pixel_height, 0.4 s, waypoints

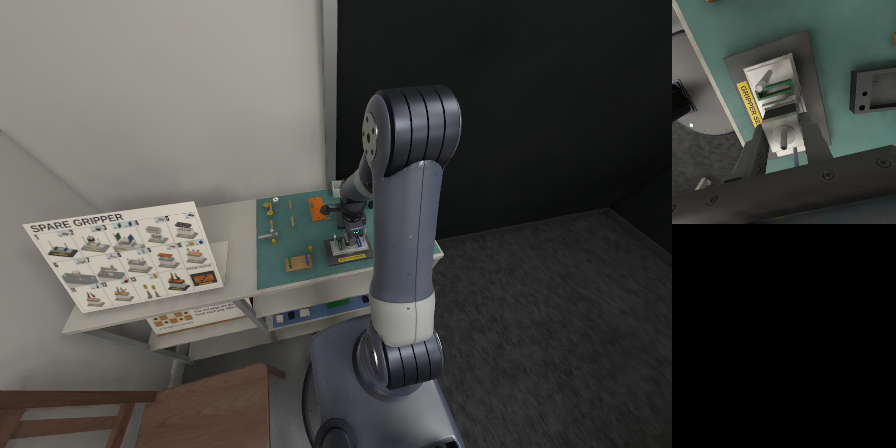R 55 646 448, 0 100 0, -22 1 98, 35. Base. Head -13 52. Camera 733, 1 79 62, 100 -1 0

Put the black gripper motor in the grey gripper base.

R349238079500500500466 B500500500
